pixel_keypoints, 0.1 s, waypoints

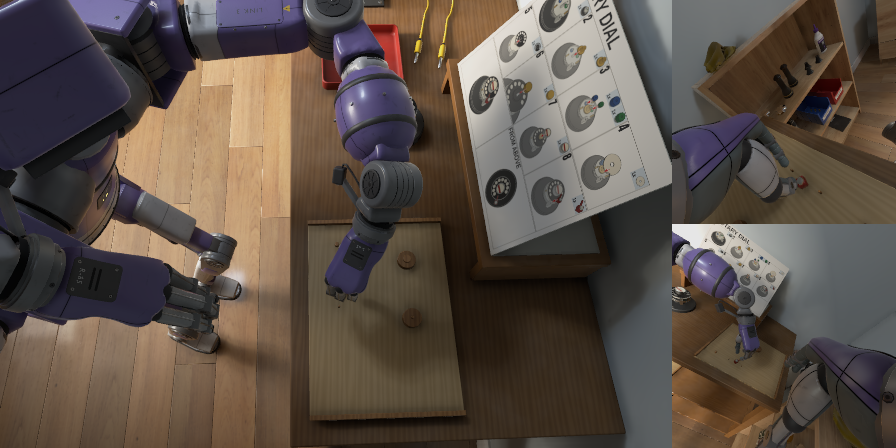R -199 85 537, -2 40 92, 100 5 0, 96, tips 15 -12 123, 21 106 124, 4 106 125, -13 107 122. L 11 100 831, -3 40 92, 46 -81 37, 7, tips 15 -30 124, 16 -62 125, 6 -43 73, -10 -40 65. Base. Camera 1732, 2 -40 -92

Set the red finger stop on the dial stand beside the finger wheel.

R278561500270608501373617498t500500500 L509559535509579531501603529t500503501i499496501m500500501r500500501 B500500500
